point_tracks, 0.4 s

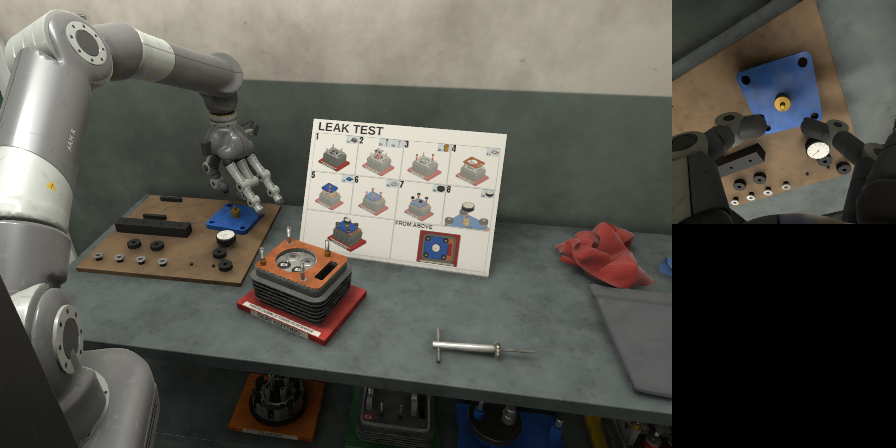R -248 -72 1156, 0 86 52, 79 32 -53, 36, tips 0 -31 158, 30 124 157, 0 28 160, -30 125 157. Base. Camera 622, 0 -86 -52
0: (226.2, 146.5, 1.094)
1: (224.5, 189.9, 1.171)
2: (240.1, 196.5, 1.141)
3: (0.000, -0.031, 0.158)
4: (0.030, 0.124, 0.157)
5: (0.000, 0.028, 0.160)
6: (-0.030, 0.125, 0.157)
base: (0.000, 0.000, 0.000)

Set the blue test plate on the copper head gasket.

0: (227.5, 155.4, 1.105)
1: (225.7, 197.7, 1.182)
2: (241.3, 204.5, 1.153)
5: (0.000, 0.029, 0.160)
6: (-0.030, 0.124, 0.157)
